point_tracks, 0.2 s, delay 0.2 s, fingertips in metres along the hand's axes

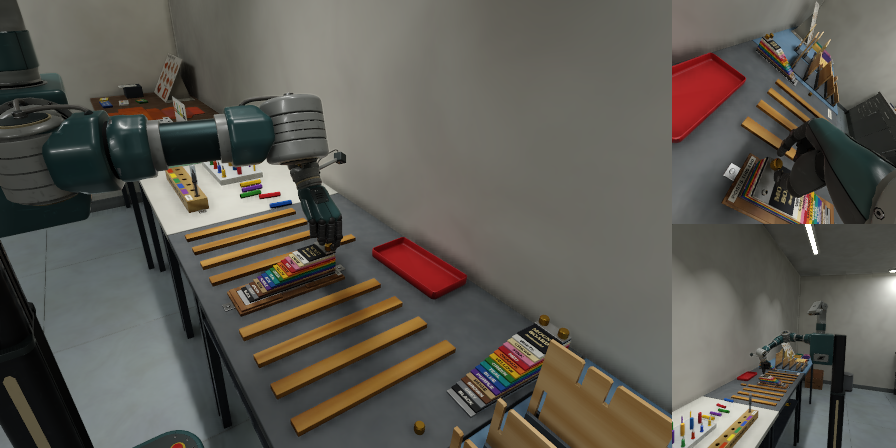R -19 45 964, 0 89 47, 52 40 -76, 10, tips 11 29 124, 20 63 125, 7 45 70, -10 42 62, -22 41 56. Base. Camera 598, 0 -88 -47
0: (326.5, 195.4, 0.909)
1: (323.7, 239.6, 0.976)
2: (330.2, 245.2, 0.953)
3 thumb: (0.011, 0.029, 0.124)
4 index: (0.020, 0.063, 0.125)
5 middle: (0.007, 0.045, 0.070)
6 ring: (-0.010, 0.042, 0.062)
7 little: (-0.022, 0.041, 0.056)
base: (0.000, 0.000, 0.000)

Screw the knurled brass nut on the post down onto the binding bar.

0: (326.3, 195.2, 0.908)
1: (324.6, 240.4, 0.972)
2: (328.9, 244.1, 0.957)
3 thumb: (0.006, 0.040, 0.124)
4 index: (0.025, 0.052, 0.124)
5 middle: (0.007, 0.045, 0.069)
7 little: (-0.021, 0.041, 0.056)
